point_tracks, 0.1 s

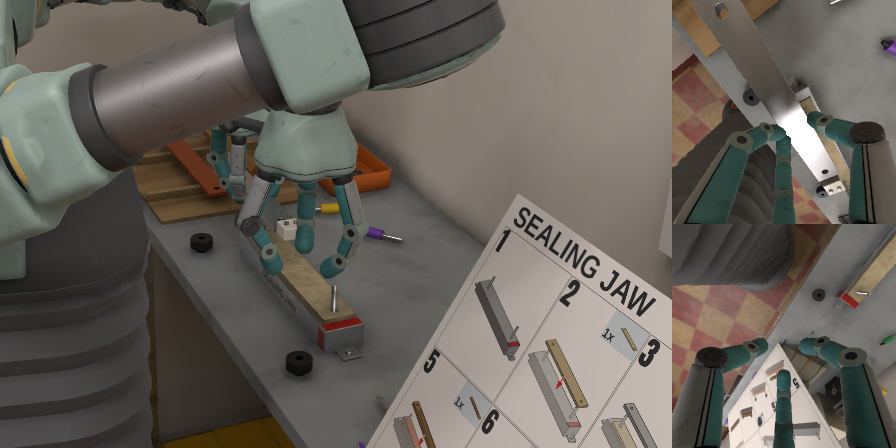R -31 28 1046, -4 89 45, 88 -18 44, 41, tips 0 -29 146, 25 14 146, -25 14 147. L -117 -39 1405, -5 89 46, 90 -15 40, 17, tips 0 37 146, 4 -4 145, -5 -4 144. Base. Camera 688, 4 -90 -44
0: (306.2, 133.4, 0.992)
1: (272.3, 259.2, 1.032)
2: (331.0, 246.7, 1.059)
3: (0.000, -0.029, 0.146)
4: (0.025, 0.014, 0.146)
5: (-0.025, 0.014, 0.147)
10: (243.3, 102.0, 1.350)
11: (255.4, 189.5, 1.412)
12: (227.9, 193.7, 1.397)
13: (0.000, 0.037, 0.146)
14: (0.004, -0.004, 0.145)
15: (-0.005, -0.004, 0.144)
base: (0.000, 0.000, 0.000)

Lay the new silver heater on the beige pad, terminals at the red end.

0: (306.2, 133.4, 0.992)
1: (272.3, 259.2, 1.032)
2: (330.9, 246.8, 1.059)
5: (-0.025, 0.014, 0.146)
10: (272.5, 120.6, 1.304)
11: (290.8, 209.2, 1.370)
12: (248.9, 216.0, 1.348)
13: (0.000, -0.002, 0.126)
14: (-0.033, 0.020, 0.101)
15: (0.031, 0.018, 0.102)
